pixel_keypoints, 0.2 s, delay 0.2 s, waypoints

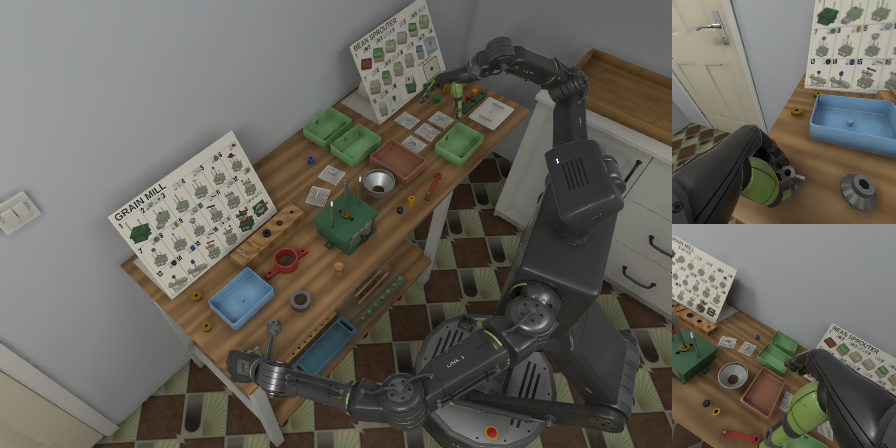R 299 -334 1434, -14 73 67, -80 -48 36, 96, tips 15 -12 123, 21 106 124, 4 106 125, -13 107 122, -28 104 102. L -229 342 1325, 4 10 99, 100 5 -5, 9, tips 16 -28 125, 15 -61 126, 6 -43 74, -10 -40 66, -22 -39 59. Base. Camera 1287, -1 -59 -81

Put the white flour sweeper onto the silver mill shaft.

R615266500621337500586313500 L406683487420674488413673488t500492498i501506497m500500495r500500495l501499497 B500500500
